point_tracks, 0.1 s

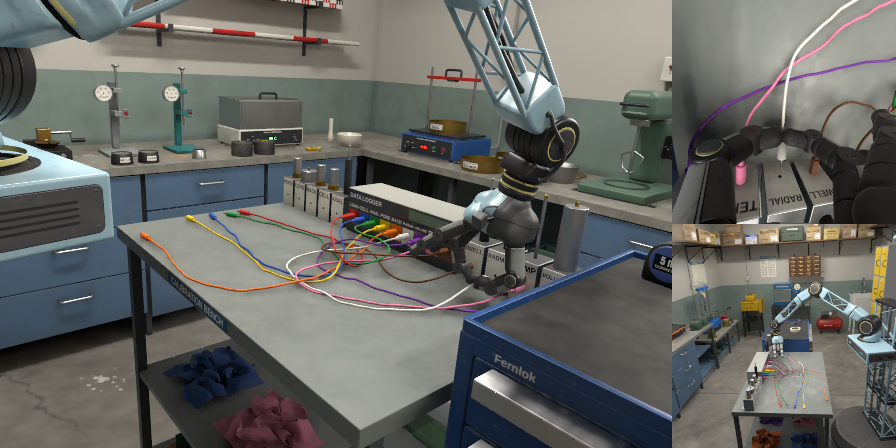R 242 105 915, -28 88 39, -65 -47 60, 0, tips 0 -14 158, 30 115 164, 0 8 160, -30 115 164. Base. Camera 1242, 6 -95 -29
0: (499.6, 222.5, 0.869)
1: (476.6, 285.2, 0.909)
2: (467.5, 279.1, 0.921)
3: (0.000, -0.014, 0.158)
4: (0.030, 0.115, 0.164)
5: (0.000, 0.008, 0.160)
6: (-0.030, 0.115, 0.164)
base: (0.000, 0.000, 0.000)

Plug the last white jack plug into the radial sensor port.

0: (504.2, 221.6, 0.877)
1: (481.2, 283.7, 0.918)
2: (472.1, 277.7, 0.930)
3: (0.000, -0.013, 0.157)
5: (0.000, 0.006, 0.158)
6: (-0.030, 0.115, 0.165)
